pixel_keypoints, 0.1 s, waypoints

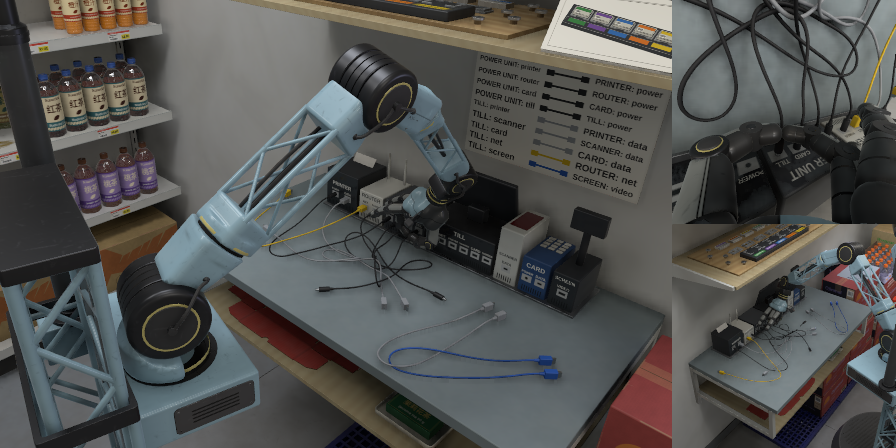R 192 31 1595, -31 55 77, -66 -71 24, 0, tips 0 -15 158, 30 102 173, 0 7 161, -30 102 172. Base. Camera 851, 2 -87 -49

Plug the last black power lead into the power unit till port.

R590478501574521500567510501t500504498i500505497m500494497r500505498 B500500500
